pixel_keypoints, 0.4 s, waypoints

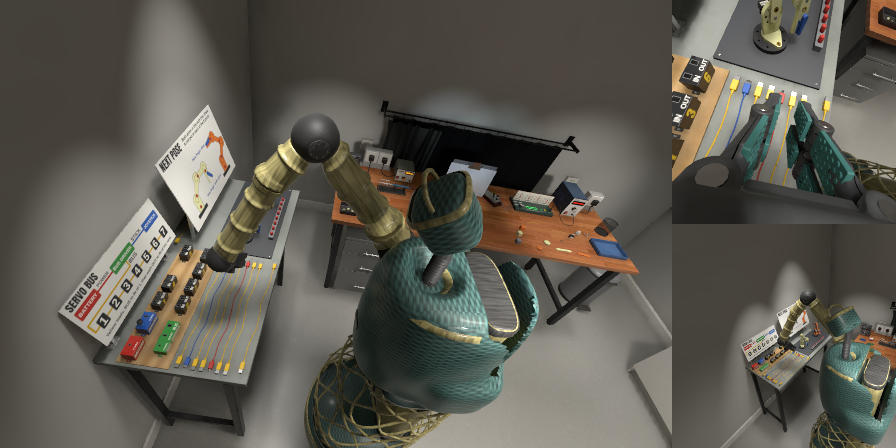R -362 130 1210, -6 11 99, 98 18 4, 18. Base. Camera 1140, 15 -70 -70

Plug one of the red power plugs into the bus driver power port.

R397570550401546539411548539 B500500500
